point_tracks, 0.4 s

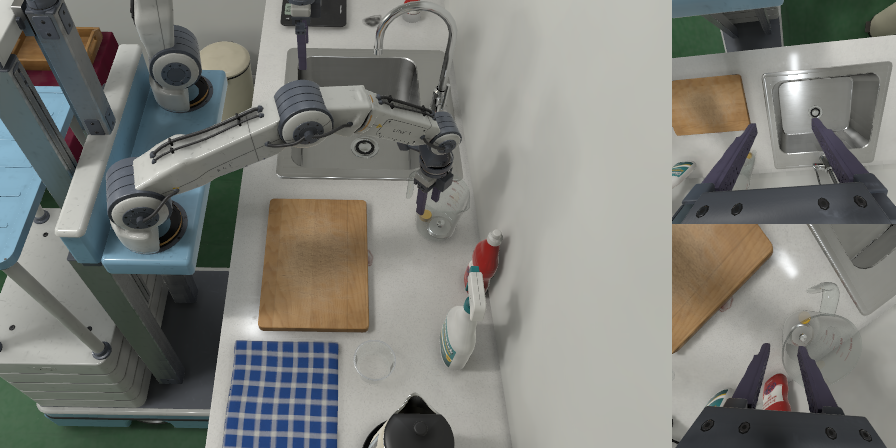R 212 -48 1305, 3 53 85, 73 -60 34, 40. L -73 -393 1289, -1 56 83, 1 -83 56, 80. Camera 2110, 1 -56 -83
0: (432.8, 170.7, 1.203)
1: (418.1, 209.9, 1.295)
2: (435.7, 194.6, 1.315)
10: (300.6, 3.4, 1.190)
11: (303.6, 35.8, 1.317)
12: (301.6, 64.7, 1.261)

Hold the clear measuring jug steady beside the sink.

0: (431.6, 177.7, 1.226)
1: (417.3, 215.7, 1.318)
2: (434.7, 200.6, 1.338)
10: (300.5, 3.3, 1.190)
11: (303.5, 35.8, 1.317)
12: (301.5, 64.6, 1.261)
